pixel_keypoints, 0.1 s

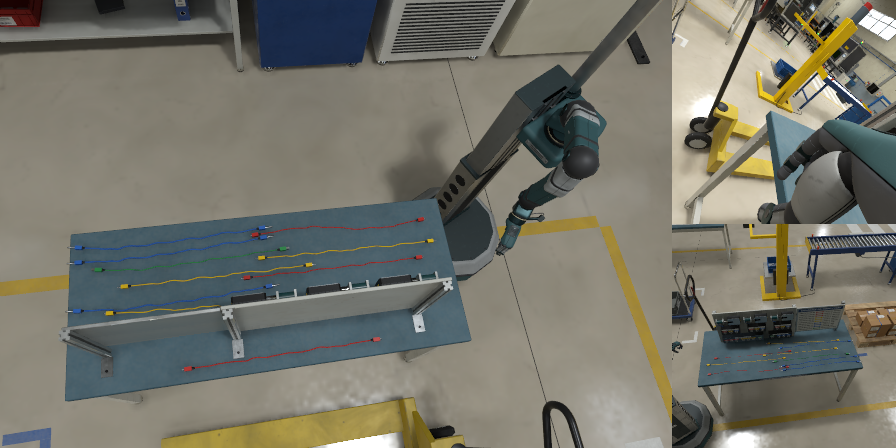R 647 94 1970, -15 44 89, -42 78 -46, 18, tips 15 24 124, 15 70 125, 7 44 74. Base. Camera 2802, 11 -37 -92

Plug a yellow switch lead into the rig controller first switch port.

R676515500662530499661538501t500500500i500499500m500499500 B566497434
